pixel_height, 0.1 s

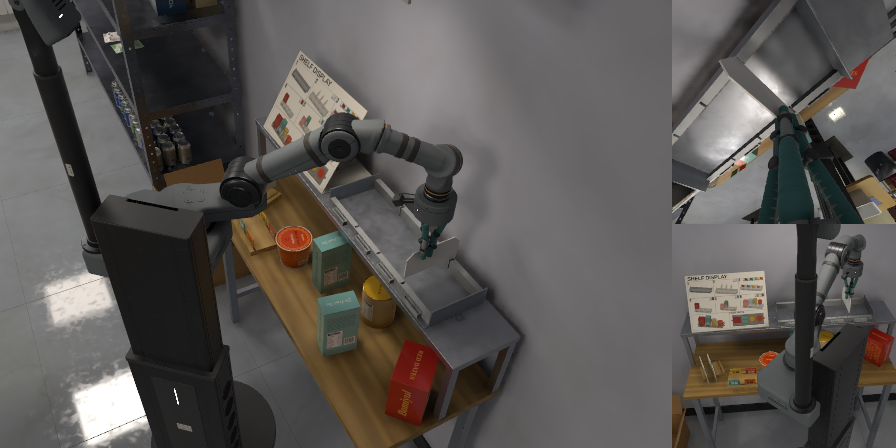R 273 1137 1116, 0 100 0, 48 0 -88, 7. Base. Camera 1512, 2 68 73, 100 -4 0

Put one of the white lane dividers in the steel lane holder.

R422253368500501501493 B500500500
